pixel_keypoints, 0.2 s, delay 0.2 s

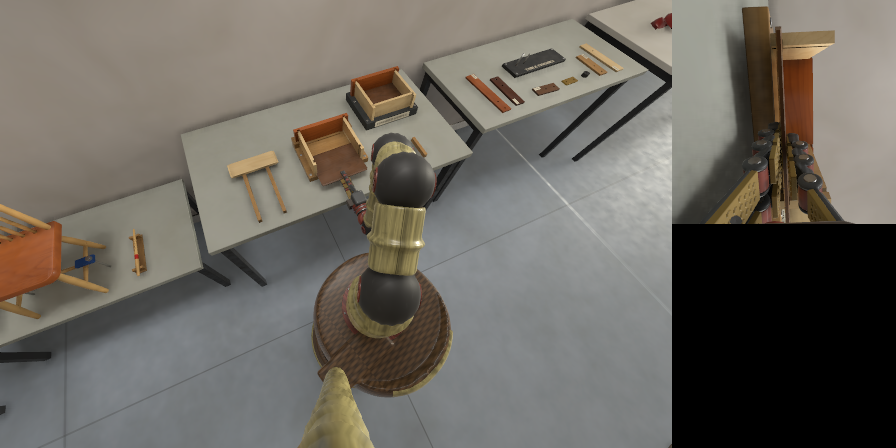R 35 -217 1163, -40 -83 39, 1 -42 -91, 4. Base. Camera 994, 0 -43 -90

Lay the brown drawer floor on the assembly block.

R518458500507430505507423495 B500500500
